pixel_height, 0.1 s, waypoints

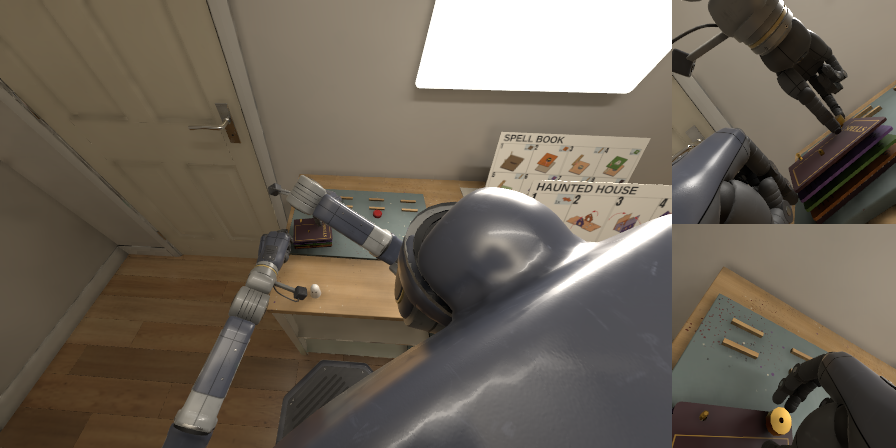R -43 556 466, 0 100 0, 32 0 95, 34, tips 15 22 125, 24 71 125, 6 72 126, -10 41 64, -22 40 57. L -139 576 384, 10 74 66, -11 67 -74, 0, tips 21 -44 80, 18 -47 124, 6 -43 74, -10 -40 66, -22 -39 60. Base. Head -41 52. Camera 627, 0 79 62, 100 0 0

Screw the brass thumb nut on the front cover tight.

R322216071500499500499t500501499i500500500m499500500r500500502l500500502 L289241051500499500501t501499501i499499500m500500500r500500500l500500501 B500500500 E504500
